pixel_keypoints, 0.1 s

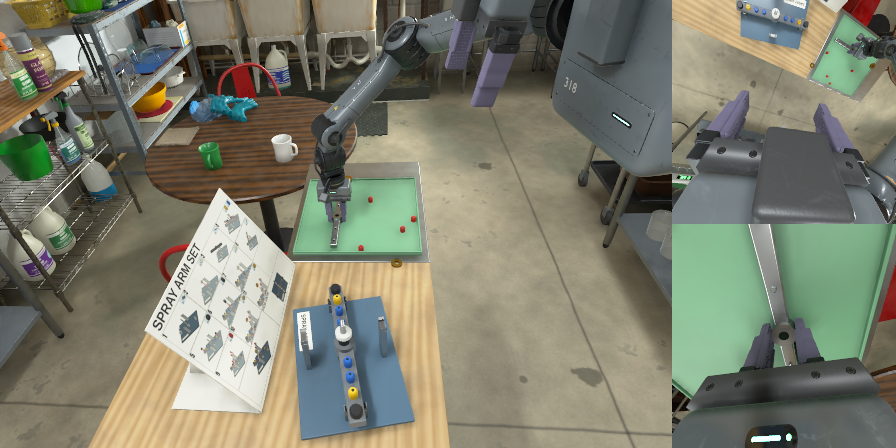R 3 -22 1322, 9 77 63, -99 1 13, 31. L 182 -199 593, -9 70 71, -14 -71 69, 94. Base. Camera 1687, -8 -77 -63

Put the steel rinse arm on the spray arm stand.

R497434493503484495497484492 B500500500
